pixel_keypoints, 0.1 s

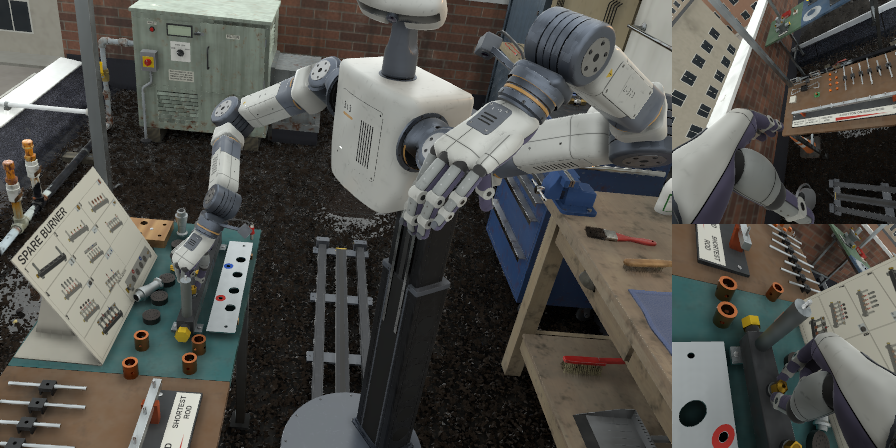R -348 155 1441, -11 85 52, -63 34 -70, 4, tips 14 34 124, 16 60 125, 7 45 63, -10 43 56, -22 42 51. L 136 -16 708, -10 85 52, 87 -18 47, 96, tips 15 12 123, 21 -106 124, 4 -106 125, -13 -107 122, -28 -104 102. Base. Camera 1832, 10 -85 -52

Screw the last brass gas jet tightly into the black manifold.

R356532502360591500354595504t502514495i502487495m500500500r500500500l500500500 L634337499 B500500500
